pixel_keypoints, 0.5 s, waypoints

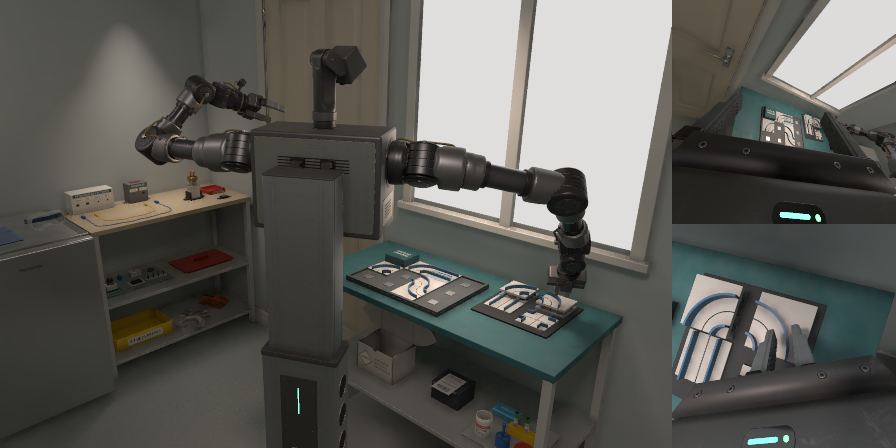R 742 226 1826, 16 61 78, 96 9 -27, 22. L -220 -393 1988, 85 21 49, 52 -15 -84, 110. Base. Camera 1690, 0 -95 -32

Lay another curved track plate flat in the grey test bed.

R728583504 L407319500 B500500500
